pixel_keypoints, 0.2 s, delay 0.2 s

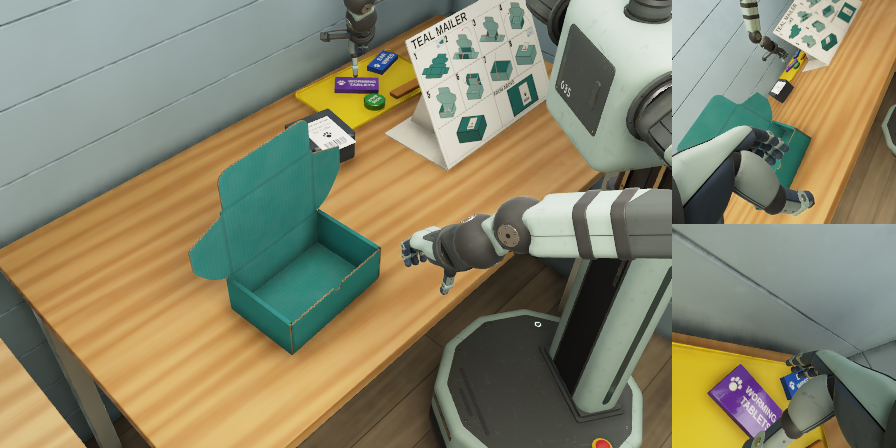R 49 -404 1742, 1 72 70, 4 -70 72, 81, tips 12 -15 100, 18 94 102, 3 95 103, -11 95 99. L 150 75 1081, -1 68 73, 46 65 -60, 55, tips 12 -6 104, 18 -73 105, 3 -73 105, -10 -73 102. Base. Camera 1010, 0 -71 -70

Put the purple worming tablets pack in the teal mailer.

R518218518517297519518269514t500513504i500484504m500485503r500485502 L604491500609598499581545501t500500500i500500500m500500500r500500500 B500500500
